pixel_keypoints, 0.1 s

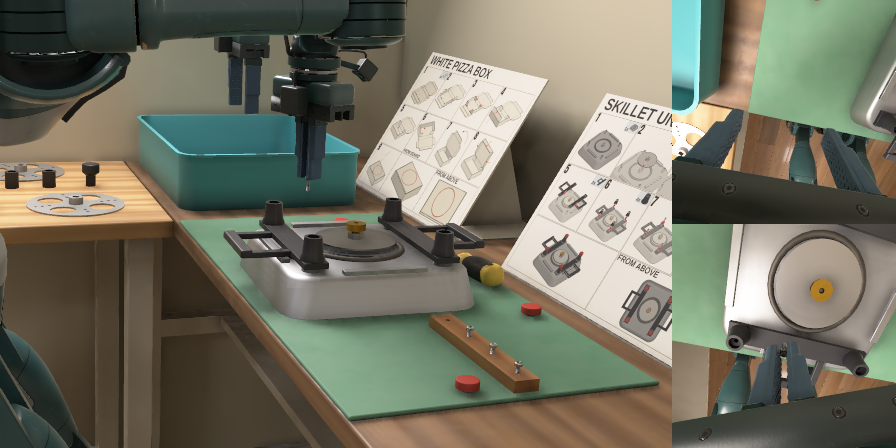R -36 -74 1385, -5 97 25, 73 21 -66, 8. L -145 -191 1606, -5 97 25, 36 25 -90, 80. Base. Camera 1241, 6 -97 -25

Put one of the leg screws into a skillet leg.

R454267521444396518455400523 L409200500 B500500500
